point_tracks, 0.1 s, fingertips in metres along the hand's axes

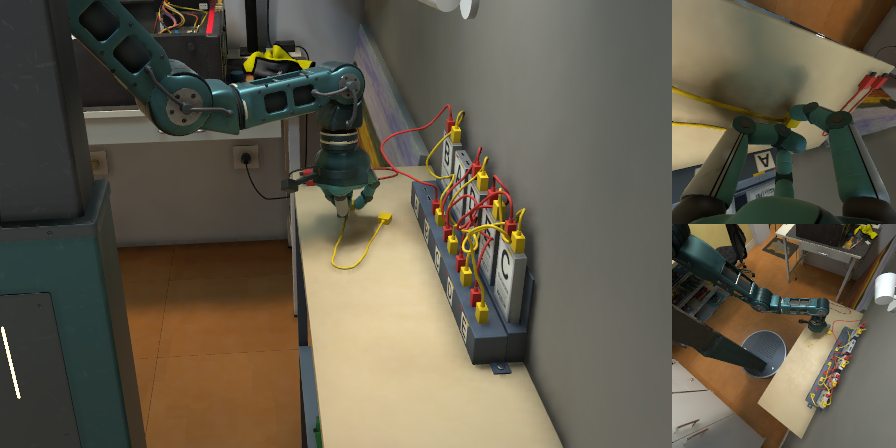R 21 -29 1428, 11 55 83, 12 -83 54, 18, tips 0 16 118, 15 8 151, -16 9 151. Base. Camera 688, 0 -88 -48
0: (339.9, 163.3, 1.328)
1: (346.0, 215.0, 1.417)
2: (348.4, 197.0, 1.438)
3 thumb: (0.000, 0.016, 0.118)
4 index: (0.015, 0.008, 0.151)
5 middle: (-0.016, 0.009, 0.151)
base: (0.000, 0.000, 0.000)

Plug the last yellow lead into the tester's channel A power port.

0: (337.7, 143.2, 1.322)
1: (347.7, 196.6, 1.408)
2: (347.5, 186.5, 1.422)
3 thumb: (0.001, 0.016, 0.118)
4 index: (-0.007, -0.003, 0.137)
5 middle: (0.006, -0.004, 0.138)
